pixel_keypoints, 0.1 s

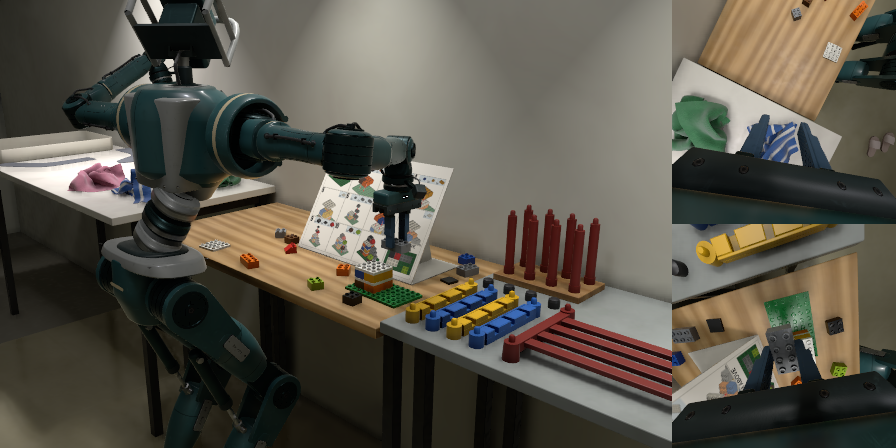R 138 38 1504, 0 96 28, -76 18 -63, 30. L -506 -324 2084, 30 95 9, -54 24 -81, 40. Base. Camera 584, -1 -96 -28

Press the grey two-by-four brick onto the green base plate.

R563477501566552494559555507 L328291500 B500500500
